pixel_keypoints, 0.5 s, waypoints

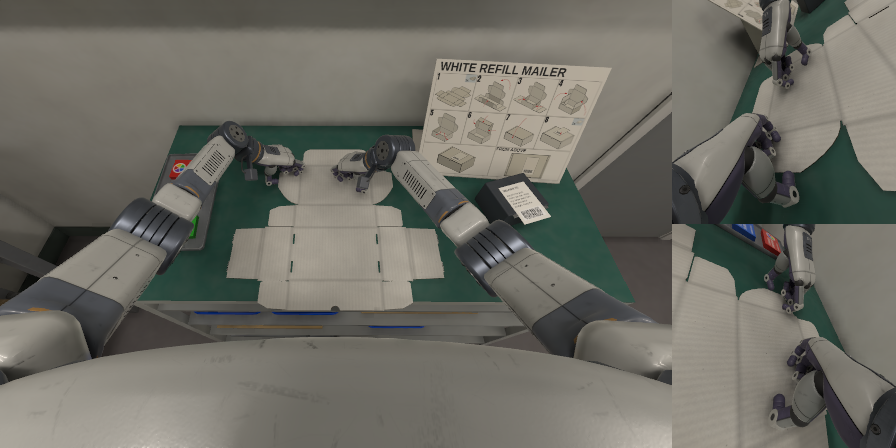R 40 -111 859, 0 50 87, -82 -49 29, 30, tips 16 16 107, 16 77 107, 6 44 74, -10 41 66, -21 39 60. L -147 -132 873, 4 48 88, -91 39 -17, 31, tips 15 -15 107, 16 -78 107, 6 -44 74, -10 -40 66, -21 -39 59. Base. Head 0 60. Camera 1486, 0 -50 -86

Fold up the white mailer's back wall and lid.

R514403509520452506504439509t500500500i500500500m500500500r500500499l500500500 L446378467447426471460419470t502498499i500500500m500500500r500500500l500500500 B500500500
